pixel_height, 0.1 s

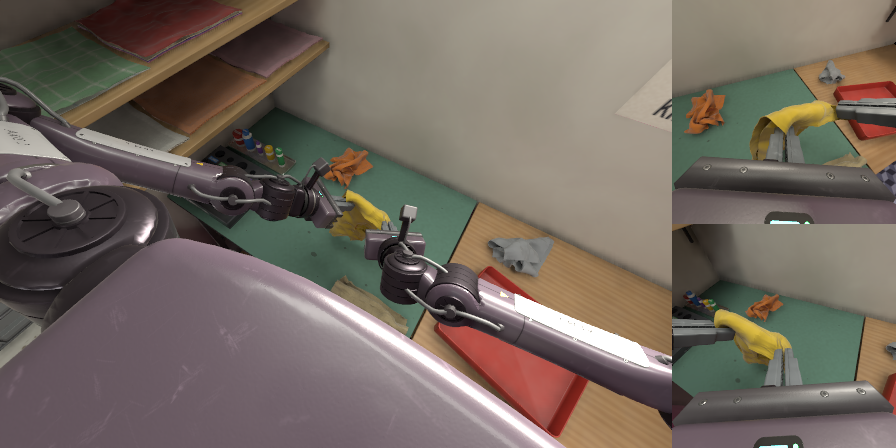R 118 540 309, 5 61 79, 100 1 -7, 3. L 28 540 371, 69 62 37, 47 0 -88, 3. Base. Head 35 59. Camera 834, 0 86 51, 100 0 0

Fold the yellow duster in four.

R379231277501498499501 L340207279502498497501 B500500500
